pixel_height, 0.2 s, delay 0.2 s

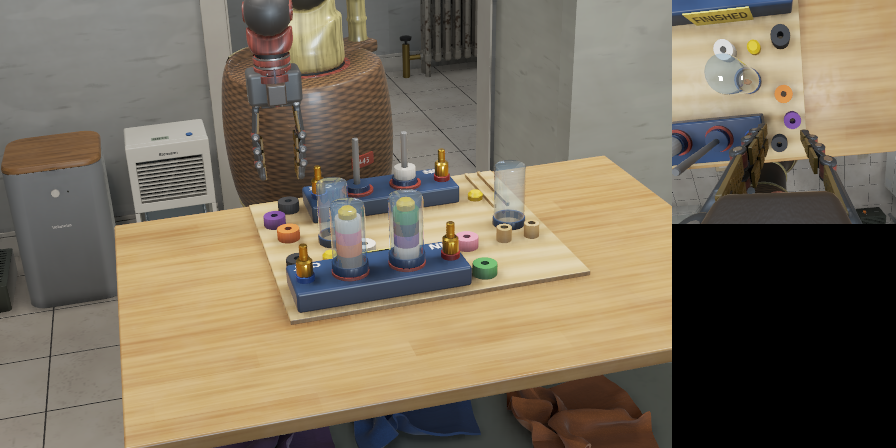R -134 647 1585, 0 100 0, -99 0 -17, 52. Base. Camera 769, -2 44 90, 100 6 0

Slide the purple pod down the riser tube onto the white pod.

R270195067500499501500 B500500500
